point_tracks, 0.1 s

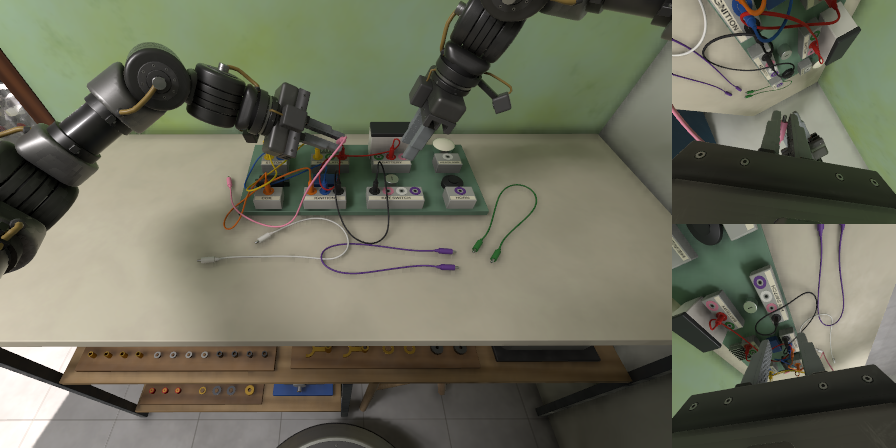R 135 -144 573, -32 58 75, -9 77 -63, 36. L -1 -150 571, 86 20 47, 22 -98 1, 11. Base. Camera 536, 0 -64 -77
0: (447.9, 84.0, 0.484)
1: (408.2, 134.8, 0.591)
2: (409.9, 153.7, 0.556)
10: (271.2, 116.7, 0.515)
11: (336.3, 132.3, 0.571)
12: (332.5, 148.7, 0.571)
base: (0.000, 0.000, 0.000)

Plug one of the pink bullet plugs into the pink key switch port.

0: (458.3, 79.0, 0.454)
1: (417.6, 131.5, 0.566)
2: (413.8, 150.4, 0.531)
10: (291.4, 127.3, 0.518)
11: (355.5, 137.9, 0.570)
12: (356.1, 147.5, 0.563)
